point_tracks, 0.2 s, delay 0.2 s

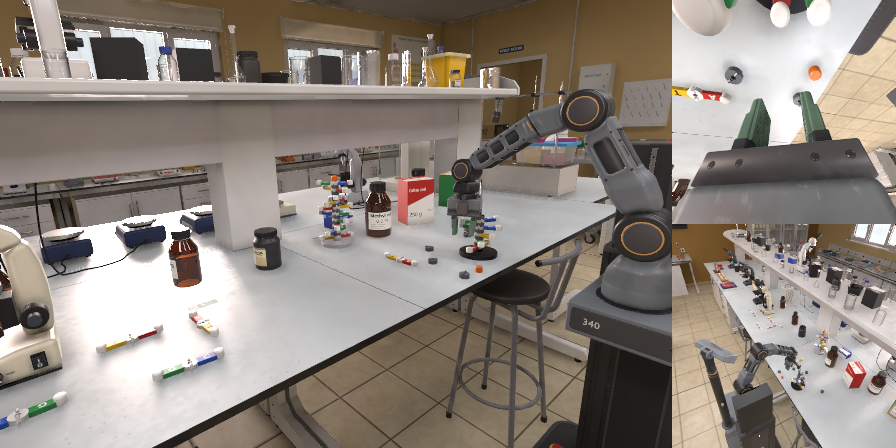R 397 22 1198, 0 98 18, 89 8 -46, 40. Base. Camera 1369, -5 -96 -26
0: (464.6, 191.7, 1.177)
1: (452.5, 229.3, 1.212)
2: (472.4, 231.1, 1.185)
base: (0.000, 0.000, 0.000)

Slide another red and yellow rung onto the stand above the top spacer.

0: (435.1, 200.0, 1.176)
1: (423.0, 235.7, 1.224)
2: (441.4, 234.5, 1.228)
